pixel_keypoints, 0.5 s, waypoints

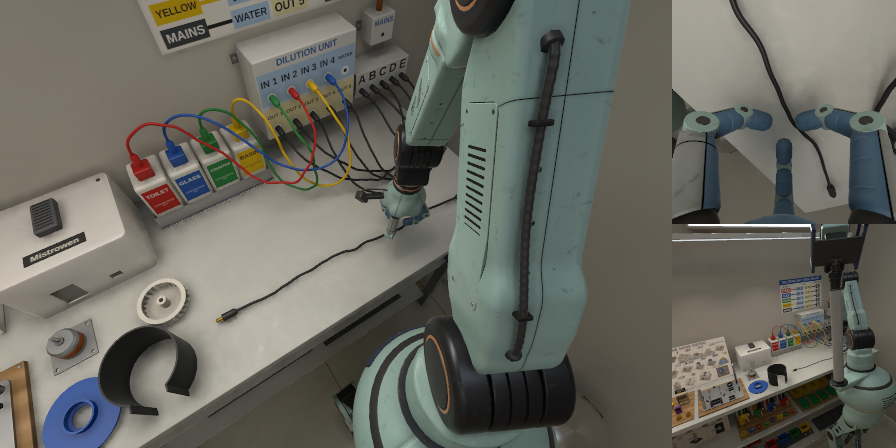R 143 1 772, 1 54 84, 45 -75 48, 27, tips 0 -22 133, 19 11 133, -19 11 133. Base. Head -32 58. Camera 695, 0 -53 -85

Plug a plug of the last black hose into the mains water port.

R574430518576495500571473509t500500500i500500500m500500500
